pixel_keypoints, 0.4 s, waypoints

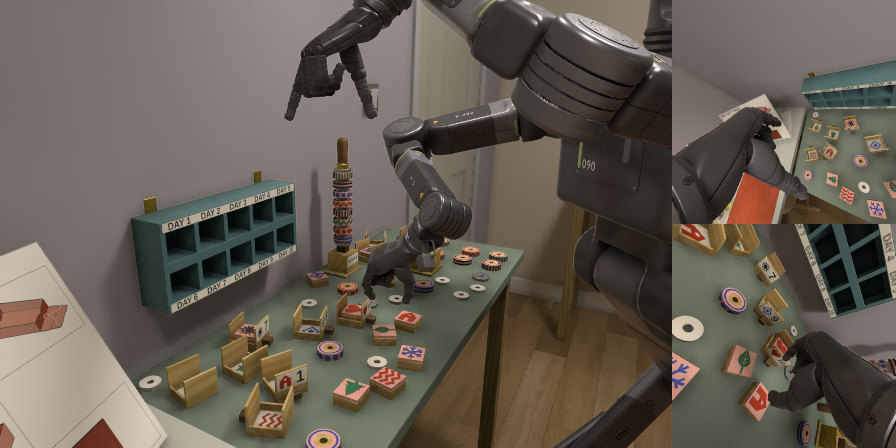R 105 145 986, 10 81 57, -96 -8 28, 35, tips 15 13 124, 15 81 125, 6 43 74, -10 40 66, -21 39 60. L -8 -160 700, 1 96 29, 99 -5 14, 72, tips 15 12 123, 15 -105 124, 6 -43 74, -10 -40 66, -21 -39 59. Base. Camera 499, -1 -96 -29

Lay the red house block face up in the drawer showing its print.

R566539516584615504559606515t500500500i500499500m500500500r500500500l500500500 L492196500524330500464332501t500500500i500500500m500500500r500500500l500500500 B500500500
